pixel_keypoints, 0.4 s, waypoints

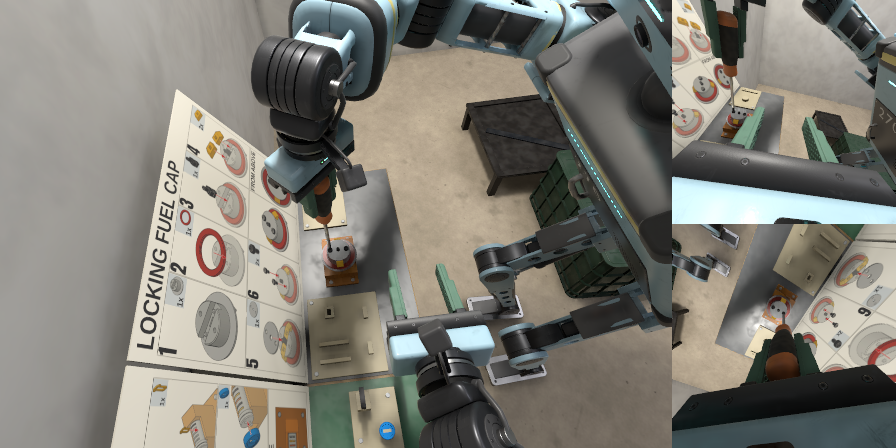R -24 -34 549, 7 53 85, -65 67 -36, 29. L 110 73 508, -8 -69 72, 99 -13 -1, 54. Base. Camera 649, -7 -52 -85

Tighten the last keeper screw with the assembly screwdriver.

R476378503492464486479464521 L604704499607573500553584500 B500500500
